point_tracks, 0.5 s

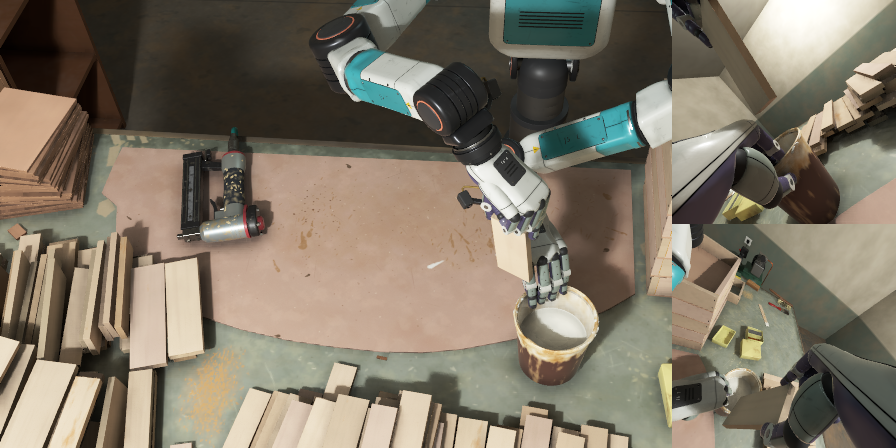R 251 0 1239, 8 63 78, 78 44 -44, 29, tips 14 9 123, 15 74 123, 7 33 74, -8 29 67, -17 30 59. L 315 115 1429, 17 92 36, -11 -35 93, 3, tips 15 -39 121, 21 -61 122, 5 -53 123, -13 -55 120, -28 -67 107. Camera 1323, -10 -62 -78
0: (523.4, 164.0, 1.146)
1: (500.6, 214.9, 1.249)
2: (531.5, 230.6, 1.228)
3: (0.014, 0.009, 0.123)
4: (0.015, 0.074, 0.123)
5: (0.007, 0.033, 0.074)
6: (-0.008, 0.029, 0.067)
7: (-0.017, 0.030, 0.059)
10: (525.4, 226.4, 1.385)
11: (530.0, 292.0, 1.440)
12: (534.5, 298.1, 1.419)
13: (0.015, -0.039, 0.121)
14: (0.021, -0.061, 0.122)
15: (0.005, -0.053, 0.123)
16: (-0.013, -0.055, 0.120)
17: (-0.028, -0.067, 0.107)

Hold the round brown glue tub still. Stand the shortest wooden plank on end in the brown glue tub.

0: (571.9, 170.4, 1.118)
1: (550.2, 226.5, 1.217)
2: (575.1, 233.2, 1.206)
3: (0.014, 0.019, 0.121)
4: (0.016, 0.061, 0.122)
5: (0.007, 0.032, 0.074)
6: (-0.008, 0.029, 0.065)
7: (-0.017, 0.031, 0.060)
10: (525.2, 226.1, 1.386)
11: (530.3, 292.2, 1.438)
12: (534.2, 297.5, 1.420)
13: (0.016, -0.049, 0.117)
14: (0.021, -0.057, 0.121)
15: (0.004, -0.049, 0.121)
16: (-0.013, -0.054, 0.120)
17: (-0.028, -0.066, 0.107)
